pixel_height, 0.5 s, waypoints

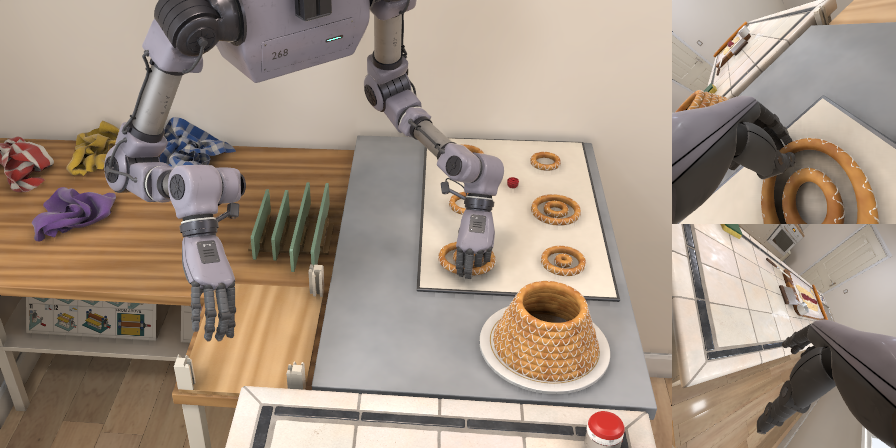R -247 1001 1121, -25 96 -16, 53 0 -85, 96, tips 15 -12 123, 26 105 124, 5 106 125, -16 106 122, -40 102 103. L 256 1222 1499, 1 100 2, 24 -2 97, 9, tips 15 -36 123, 22 -60 124, 5 -60 124, -12 -41 57, -27 -39 52. Base. Camera 1253, -2 59 81, 100 3 0

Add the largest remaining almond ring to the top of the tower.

R209312252t500500500i500500500m500500500r500500500 L476254102507505498491t500490497i500503499m500504499r500499499l500499499 B500500500
